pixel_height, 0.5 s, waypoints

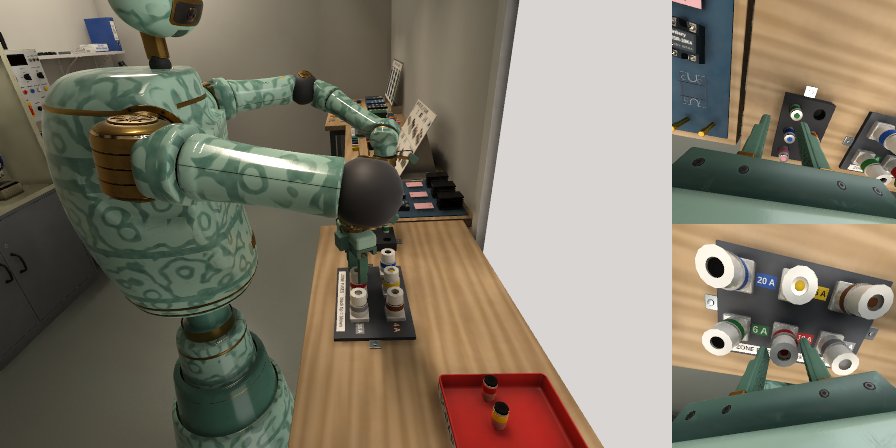R 20 490 701, 0 100 0, 38 0 -92, 43. L 120 456 1001, 0 100 0, -3 0 -100, 38. Base. Camera 563, -3 46 89, 100 6 0

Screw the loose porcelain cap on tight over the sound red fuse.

R357271073500467500461 L384203107 B500500500
